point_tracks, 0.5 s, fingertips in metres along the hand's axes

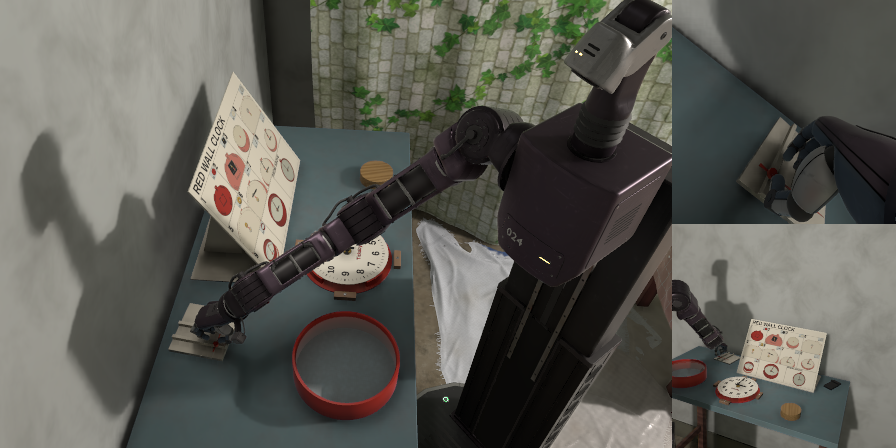R -260 249 1233, -1 70 71, -98 -15 13, 10, tips 15 23 91, 14 55 92, 5 36 62, -8 34 56, -18 32 50. Base. Camera 1092, 1 -70 -72
0: (205.2, 305.6, 1.148)
1: (220.3, 340.4, 1.231)
2: (207.0, 338.0, 1.235)
3 thumb: (0.015, 0.023, 0.091)
4 index: (0.014, 0.055, 0.092)
5 middle: (0.005, 0.036, 0.062)
6 ring: (-0.008, 0.034, 0.056)
7 little: (-0.018, 0.032, 0.050)
base: (0.000, 0.000, 0.000)

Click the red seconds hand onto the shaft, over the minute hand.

0: (206.2, 309.6, 1.158)
1: (221.1, 343.9, 1.242)
2: (207.9, 341.5, 1.246)
4 index: (0.015, 0.055, 0.092)
5 middle: (0.006, 0.036, 0.062)
6 ring: (-0.008, 0.034, 0.055)
7 little: (-0.018, 0.033, 0.050)
